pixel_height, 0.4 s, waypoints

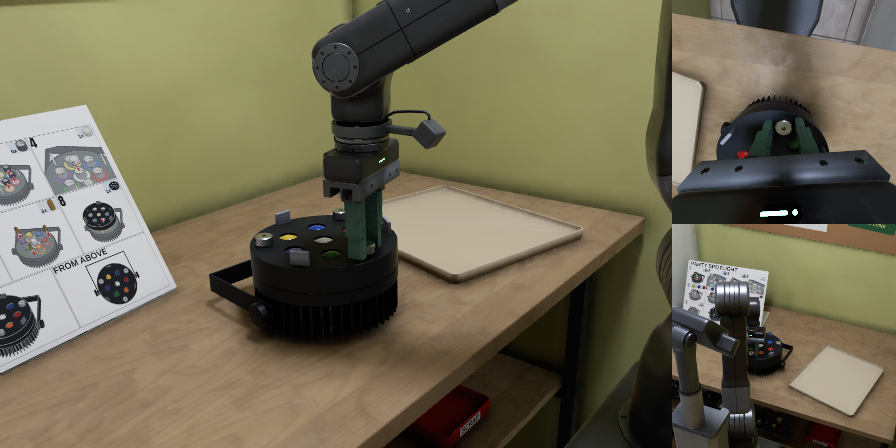R 24 296 742, 0 100 1, -48 1 -88, 31. Base. Camera 414, -1 34 94, 100 4 0

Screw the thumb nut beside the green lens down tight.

R364243117500495500469 B500500500
